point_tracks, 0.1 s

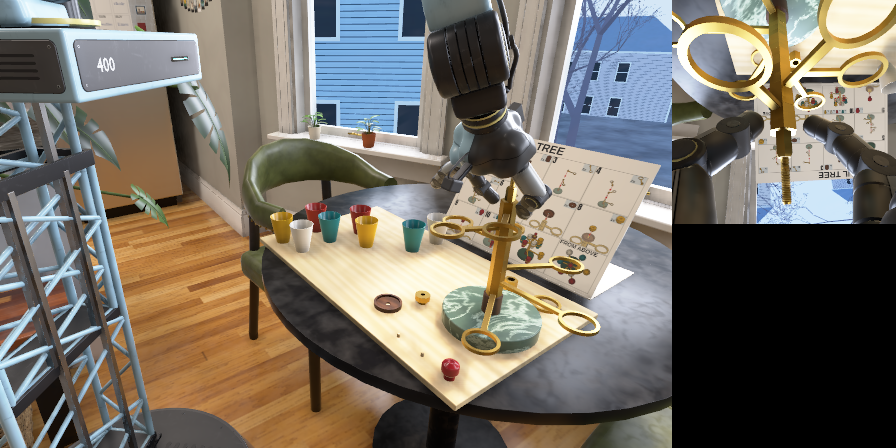R 280 -39 706, 44 58 68, -57 -41 71, 37, tips 0 -31 176, 30 124 157, 0 29 178, -30 124 157. Base. Camera 513, -1 -91 -41
0: (491.8, 147.7, 0.624)
1: (520.9, 205.9, 0.686)
2: (491.3, 193.1, 0.727)
3: (0.000, -0.031, 0.176)
4: (0.030, 0.124, 0.157)
5: (0.000, 0.029, 0.178)
6: (-0.030, 0.124, 0.157)
base: (0.000, 0.000, 0.000)

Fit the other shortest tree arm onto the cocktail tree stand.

0: (483.9, 136.9, 0.613)
1: (515.1, 197.6, 0.673)
2: (486.2, 184.8, 0.714)
5: (0.000, 0.029, 0.177)
6: (-0.030, 0.124, 0.158)
